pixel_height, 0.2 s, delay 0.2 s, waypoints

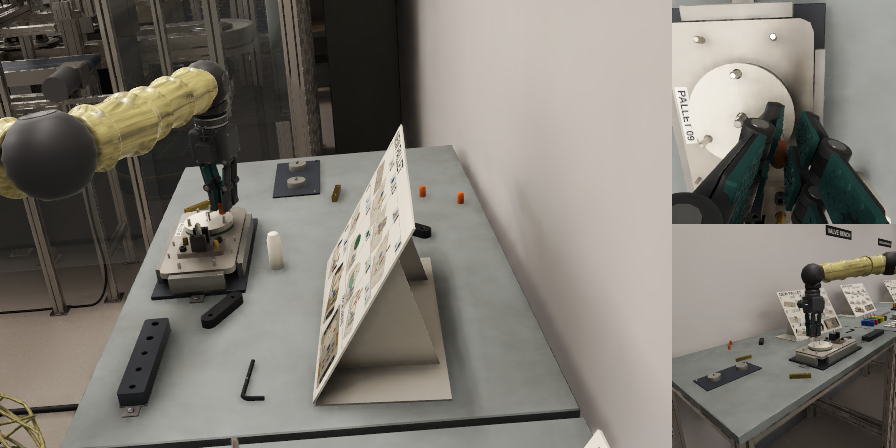R -269 568 1390, 0 100 1, 95 0 -30, 13. Base. Camera 672, -3 42 91, 100 8 0

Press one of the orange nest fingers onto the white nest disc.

R224203093500500500487 B500500500
